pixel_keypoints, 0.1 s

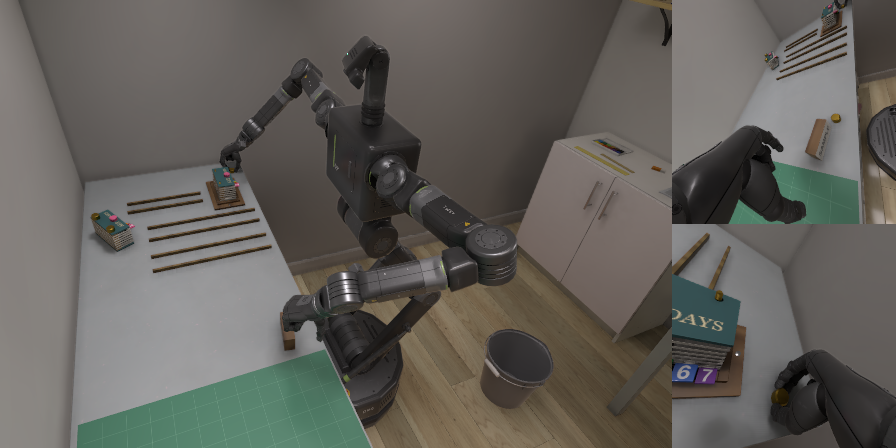R -450 -236 1877, -6 79 61, -99 -13 7, 19, tips 15 28 124, 24 61 125, 6 63 125, -10 40 65, -21 40 59. L -80 253 1054, -6 80 60, 89 32 -33, 52, tips 15 -1 124, 15 -93 125, 6 -44 74, -9 -40 66, -21 -39 60. Base. Camera 1811, 6 -79 -61

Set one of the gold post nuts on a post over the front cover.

R393379500398418500393416500t501515496i499494498m500493498r500500497l500500498 L467603500480664499453645501t500500500i500500500m500500500r500500500l500500500 B500500500
